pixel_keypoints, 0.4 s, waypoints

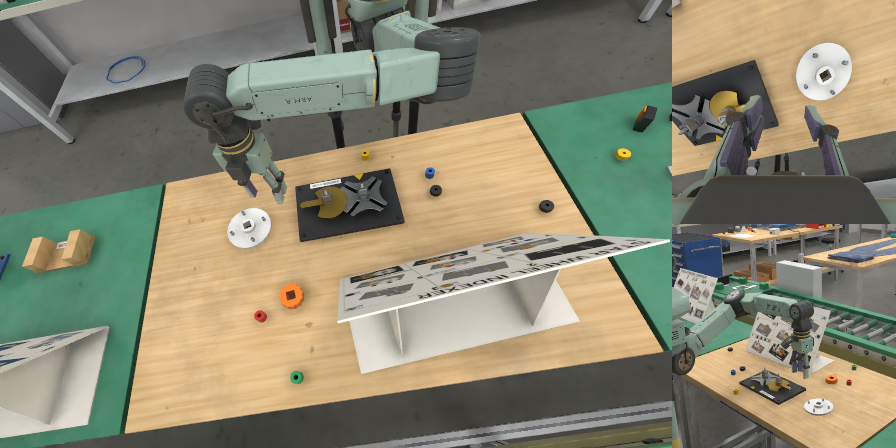R -151 -72 692, 14 47 87, -98 -7 20, 54. Base. Camera 674, -14 -48 -86

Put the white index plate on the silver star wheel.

R377433572415485557388475564 B500500500
